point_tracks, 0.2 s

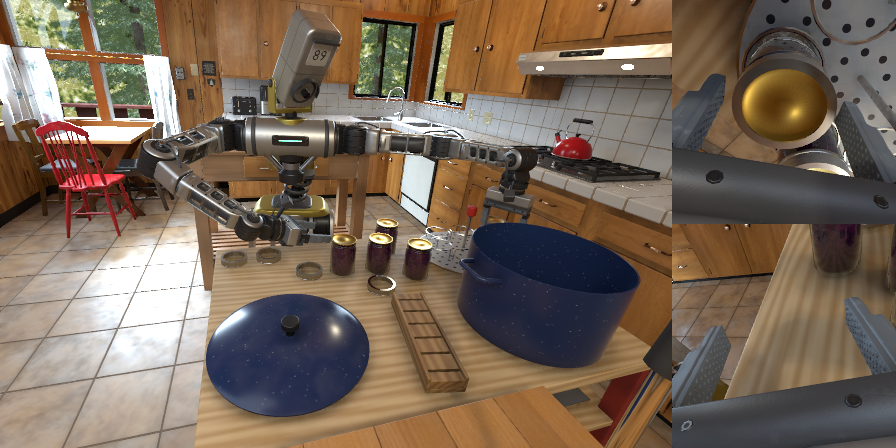R -50 23 954, 82 8 57, 50 37 -78, 88. L 467 23 935, -5 91 41, -71 -32 63, 85. Base. Camera 482, 5 -91 -41
0: (280.1, 227.8, 0.886)
1: (309.5, 223.9, 0.996)
2: (326.7, 238.4, 0.912)
10: (510.2, 191.1, 0.886)
11: (480.6, 225.2, 0.967)
12: (518.2, 237.5, 0.902)
base: (0.000, 0.000, 0.000)

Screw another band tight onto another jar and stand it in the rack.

0: (279.2, 219.7, 0.872)
1: (310.8, 217.7, 0.979)
2: (326.5, 232.3, 0.893)
10: (512.3, 181.8, 0.875)
11: (482.2, 217.1, 0.957)
12: (520.4, 229.0, 0.891)
